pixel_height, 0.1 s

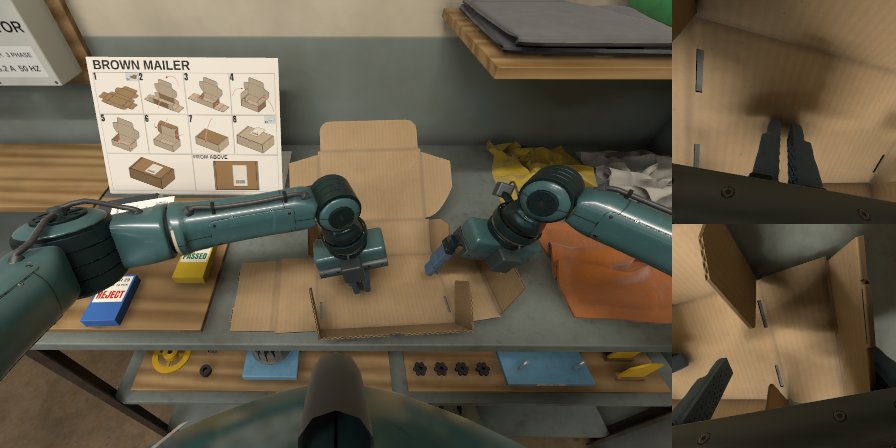R 224 470 341, -26 96 10, 97 25 5, 110. L 46 498 330, 23 97 1, 97 -23 6, 9. Base. Head 0 46. Camera 514, 0 72 70, 100 0 0

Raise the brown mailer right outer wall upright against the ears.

R462262068498500519500 L361287007499500499501 B500500500 E501500
